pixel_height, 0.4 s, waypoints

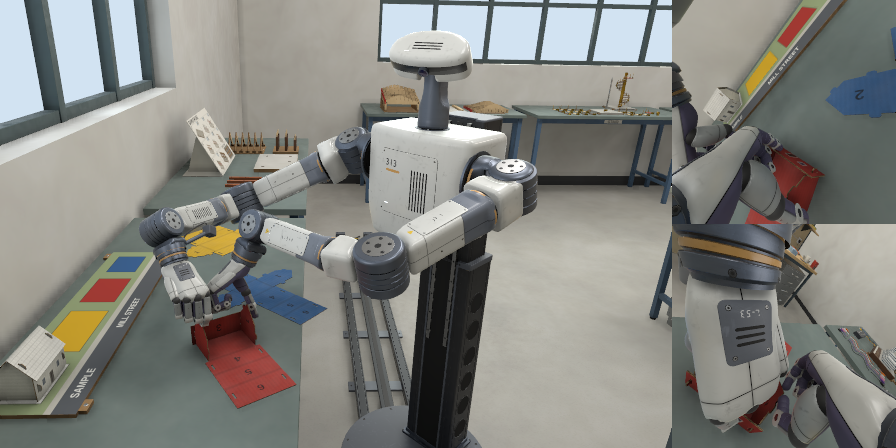R -284 596 947, 3 100 -5, 64 -5 -77, 1, tips 18 36 104, 18 60 109, 6 43 74, -10 40 66, -21 39 60. L -228 619 1016, 18 96 -19, 98 -17 9, 60, tips 15 5 124, 15 -97 126, 6 -43 75, -10 -40 66, -22 -39 59. Base. Camera 673, 1 36 93, 100 -2 0

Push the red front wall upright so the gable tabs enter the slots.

R197326068500500500499t500499502i500498497r500500500l500500500 L229316052500500500501t500499500i499499500m500500500r500500500l500500500 B500500500
